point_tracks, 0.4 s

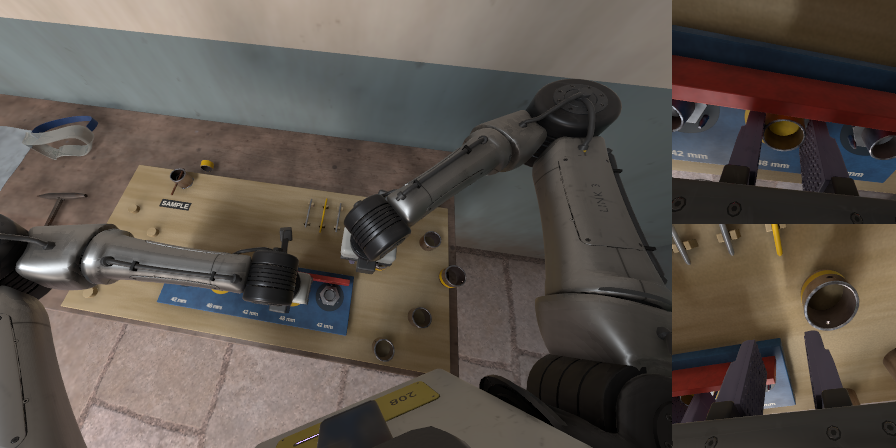R 60 68 498, 1 36 93, 99 15 -6, 35. L -98 146 514, 0 36 93, 99 15 -6, 31. Base. Head -19 69. Camera 586, 0 -36 -93
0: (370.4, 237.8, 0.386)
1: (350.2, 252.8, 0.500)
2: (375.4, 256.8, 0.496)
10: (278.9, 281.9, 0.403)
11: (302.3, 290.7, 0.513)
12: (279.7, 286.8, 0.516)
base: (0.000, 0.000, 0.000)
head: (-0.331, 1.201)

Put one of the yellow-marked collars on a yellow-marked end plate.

0: (370.5, 237.8, 0.386)
1: (350.2, 252.8, 0.500)
2: (375.4, 256.8, 0.496)
10: (279.2, 282.1, 0.404)
11: (305.7, 291.3, 0.514)
12: (276.5, 286.3, 0.517)
